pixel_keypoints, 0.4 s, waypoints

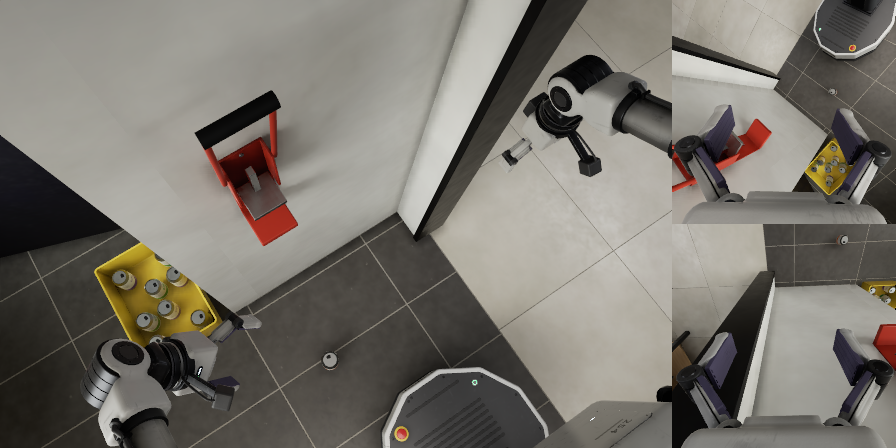R 344 -129 974, 0 29 96, -84 52 -16, 96. L -141 200 849, 60 6 80, -34 92 18, 96. Camera 2206, 0 -29 -96

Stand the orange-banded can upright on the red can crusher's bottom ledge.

R716344500 L373729700435732661427645659
